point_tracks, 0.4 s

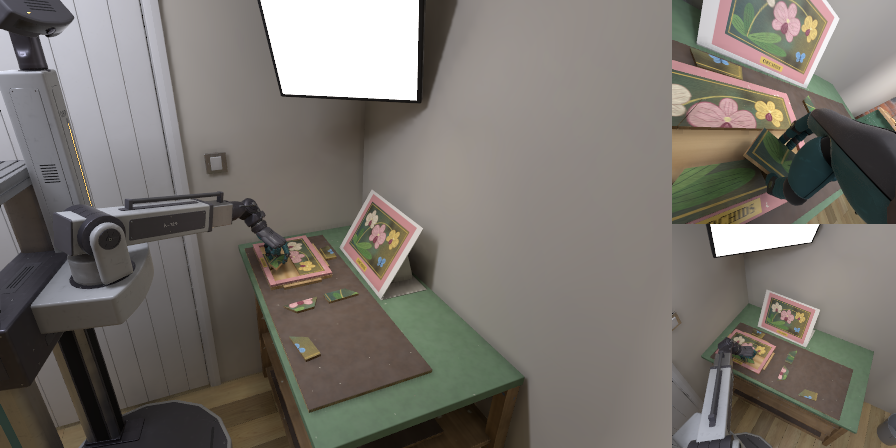R -229 136 1574, 0 91 41, 94 14 -30, 45, tips 16 19 121, 23 79 123, 6 78 122, -8 28 65, -17 31 57. Base. Camera 868, 0 -91 -42
0: (274.9, 230.0, 1.524)
1: (269.3, 256.3, 1.583)
2: (284.2, 259.0, 1.564)
3: (0.016, 0.019, 0.121)
4: (0.023, 0.079, 0.123)
5: (0.006, 0.078, 0.122)
6: (-0.008, 0.028, 0.065)
7: (-0.017, 0.031, 0.057)
base: (0.000, 0.000, 0.000)

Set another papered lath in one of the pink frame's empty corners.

0: (269.5, 217.9, 1.629)
1: (265.4, 244.5, 1.676)
2: (277.4, 243.4, 1.685)
3: (0.016, 0.032, 0.118)
4: (0.023, 0.073, 0.123)
5: (0.006, 0.070, 0.121)
6: (-0.008, 0.029, 0.063)
7: (-0.016, 0.031, 0.058)
